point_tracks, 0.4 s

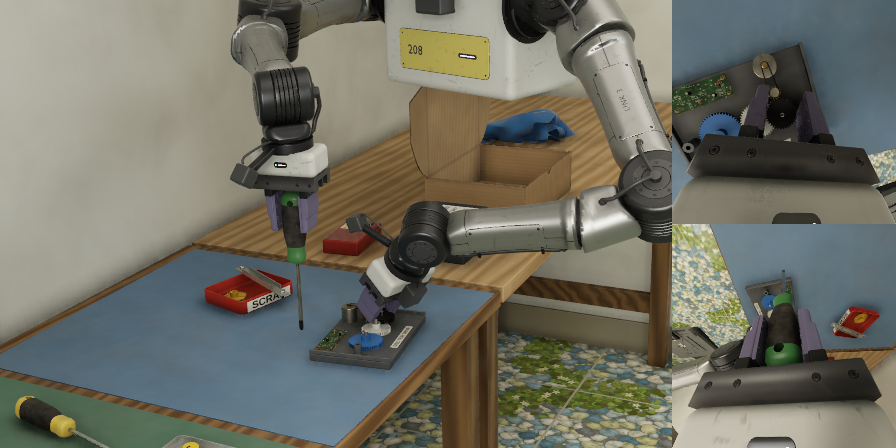R -57 -6 1532, 7 93 35, -93 -7 37, 33. L 65 124 1729, -36 63 69, 75 -24 62, 34. Base. Camera 707, -5 -95 -31
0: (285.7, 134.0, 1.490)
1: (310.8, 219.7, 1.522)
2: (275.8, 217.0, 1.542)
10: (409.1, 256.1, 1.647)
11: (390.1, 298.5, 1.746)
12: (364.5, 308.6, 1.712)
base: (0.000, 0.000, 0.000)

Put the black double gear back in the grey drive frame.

0: (285.7, 133.9, 1.490)
1: (299.8, 218.8, 1.528)
2: (286.5, 217.8, 1.536)
10: (409.0, 257.2, 1.647)
11: (393.5, 298.3, 1.751)
12: (361.0, 311.2, 1.708)
